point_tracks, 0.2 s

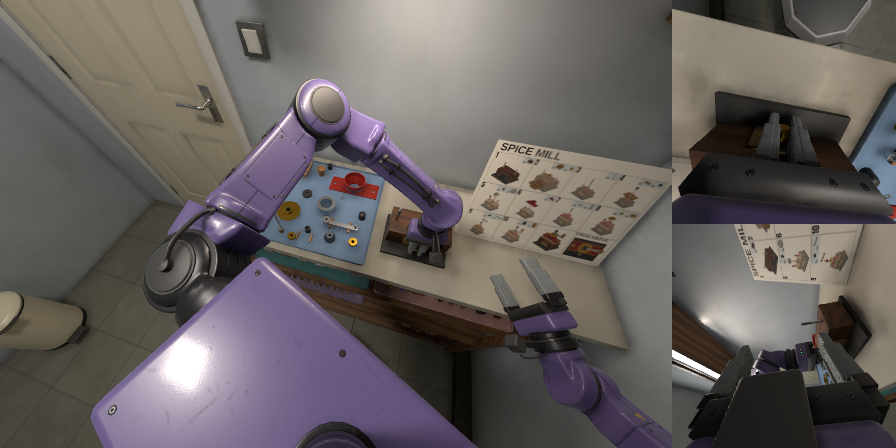R 395 108 501, -14 -84 53, 0 53 85, 94. L 242 78 682, 0 54 84, -96 -23 15, 17. Base. Head 40 58. Camera 661, 0 -53 -85
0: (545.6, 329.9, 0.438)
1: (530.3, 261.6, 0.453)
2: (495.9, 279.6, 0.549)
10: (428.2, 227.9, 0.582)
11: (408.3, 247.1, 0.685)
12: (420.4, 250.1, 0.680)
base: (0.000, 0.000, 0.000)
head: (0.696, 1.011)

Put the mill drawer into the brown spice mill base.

0: (545.6, 330.0, 0.438)
1: (530.3, 261.7, 0.453)
2: (495.8, 279.6, 0.549)
10: (428.7, 226.7, 0.584)
11: (411.5, 246.6, 0.686)
12: (418.1, 248.2, 0.683)
base: (0.000, 0.000, 0.001)
